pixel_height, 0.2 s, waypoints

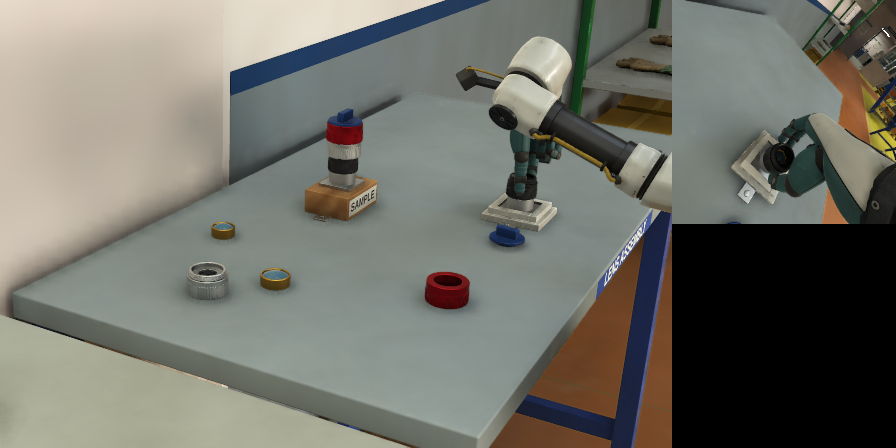R 309 515 1536, 0 100 -1, 28 0 96, 47, tips 15 15 124, 24 77 125, 5 77 125, -10 43 56, -22 41 51. Base. Camera 575, 2 36 93, 100 -4 0

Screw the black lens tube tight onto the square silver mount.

R522179060501454501505t500498500i500503500m501502500r500499505l501498505 B500499500
